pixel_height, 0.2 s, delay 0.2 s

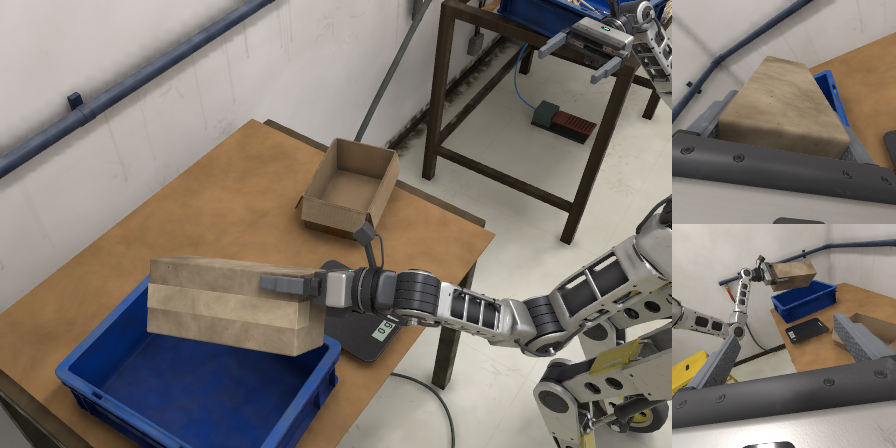R 442 744 1110, -75 10 -65, -65 4 76, 110. L -86 813 640, -92 24 32, 39 69 61, 97. Camera 1130, -1 73 68, 100 1 0

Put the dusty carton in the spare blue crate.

R569063386 L233288338525486477490
